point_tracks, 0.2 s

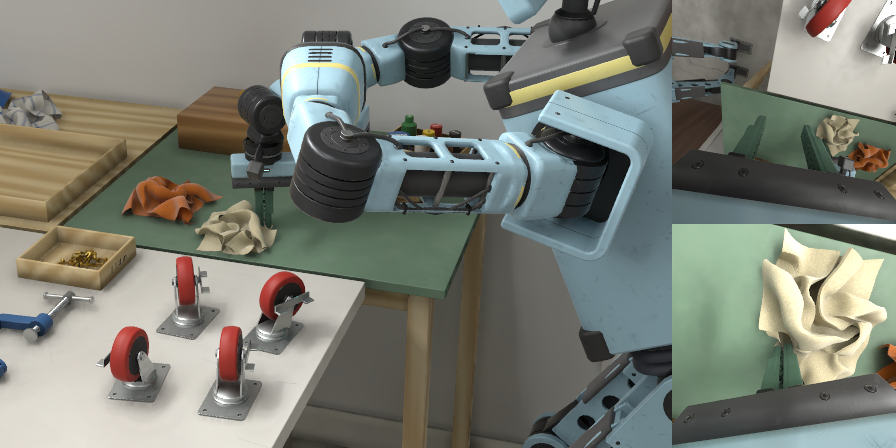R -128 -7 1991, -2 90 44, -99 4 -12, 2. L -6 -72 1718, 3 81 58, -96 -13 23, 50. Base. Camera 1748, 1 -90 -44
0: (262.4, 156.7, 1.938)
1: (269.4, 218.8, 1.992)
2: (257.0, 219.3, 1.989)
10: (328.3, 107.7, 1.647)
11: (309.1, 173.2, 1.726)
12: (353.0, 178.7, 1.709)
base: (0.000, 0.000, 0.000)

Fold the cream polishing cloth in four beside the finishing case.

0: (264.8, 153.4, 1.938)
1: (271.7, 215.6, 1.992)
2: (260.2, 216.2, 1.990)
10: (327.8, 107.8, 1.648)
11: (308.7, 173.3, 1.726)
12: (352.6, 178.8, 1.710)
